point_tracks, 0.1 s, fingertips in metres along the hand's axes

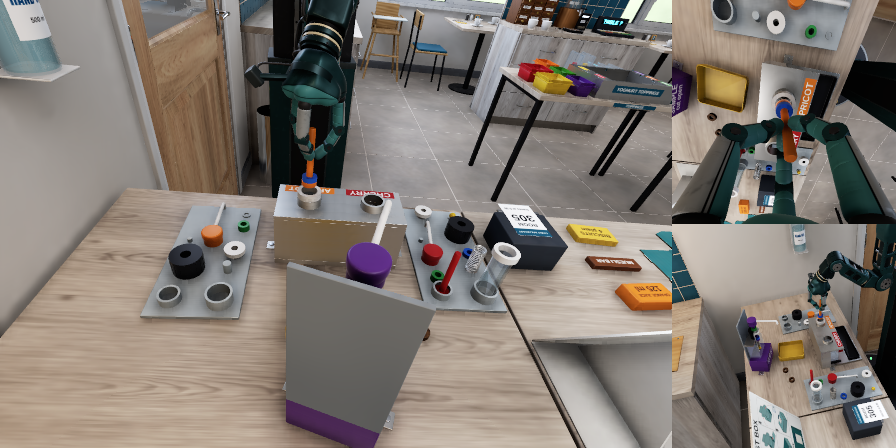R -42 -128 592, -10 77 63, 33 -57 75, 6, tips 0 -9 151, 13 7 152, -9 5 152. Base. Camera 505, 10 -78 -62
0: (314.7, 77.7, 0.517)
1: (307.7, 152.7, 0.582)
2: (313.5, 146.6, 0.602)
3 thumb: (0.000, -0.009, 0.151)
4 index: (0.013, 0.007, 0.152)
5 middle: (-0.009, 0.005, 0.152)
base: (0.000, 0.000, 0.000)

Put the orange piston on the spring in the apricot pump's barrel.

0: (314.8, 78.3, 0.516)
1: (308.7, 152.4, 0.584)
2: (313.1, 147.7, 0.599)
3 thumb: (0.000, -0.003, 0.148)
4 index: (-0.003, 0.000, 0.144)
5 middle: (0.006, 0.000, 0.144)
